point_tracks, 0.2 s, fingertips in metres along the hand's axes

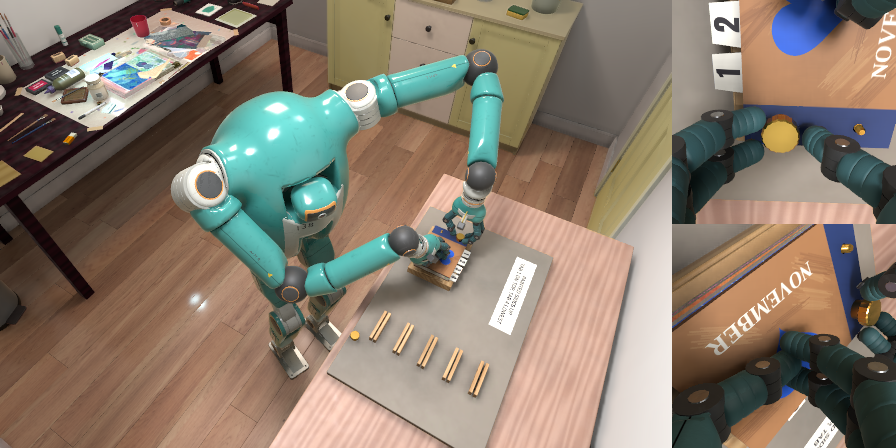R 289 88 1262, 54 20 82, 63 -74 -24, 0, tips 0 2 143, 12 6 147, -12 5 147. L 357 30 1293, 0 63 78, -85 -41 33, 23, tips 0 20 145, 12 -19 146, -12 -20 146. Base. Camera 1100, 0 -64 -77
0: (421.5, 247.7, 1.164)
1: (435.5, 257.0, 1.264)
2: (440.4, 251.9, 1.259)
3 thumb: (0.000, 0.002, 0.143)
4 index: (0.012, 0.006, 0.147)
5 middle: (-0.012, 0.005, 0.147)
10: (468.9, 205.9, 1.200)
11: (452.3, 230.5, 1.300)
12: (466.4, 236.6, 1.286)
13 thumb: (0.000, 0.020, 0.145)
14 index: (0.012, -0.019, 0.146)
15 middle: (-0.012, -0.020, 0.146)
base: (0.000, 0.000, 0.000)

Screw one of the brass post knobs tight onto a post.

0: (421.6, 248.2, 1.166)
1: (435.5, 257.6, 1.266)
2: (440.4, 252.5, 1.262)
4 index: (0.012, 0.001, 0.145)
5 middle: (-0.012, -0.001, 0.145)
10: (469.0, 205.9, 1.200)
11: (451.6, 233.3, 1.294)
12: (467.1, 234.2, 1.292)
13 thumb: (0.000, 0.021, 0.146)
14 index: (0.012, -0.021, 0.146)
